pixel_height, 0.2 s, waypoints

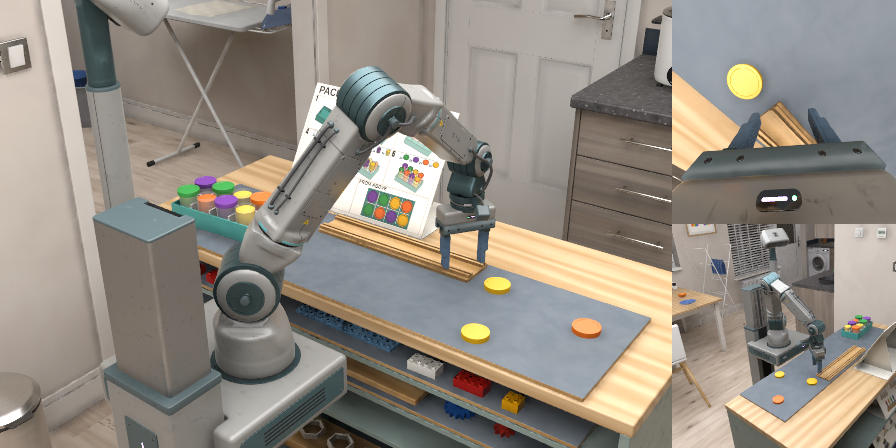R 241 848 1539, -1 100 -1, -96 -1 -29, 69. Base. Camera 910, -1 44 90, 100 2 0

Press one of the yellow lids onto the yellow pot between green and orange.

R496269053500499499500 B500500500
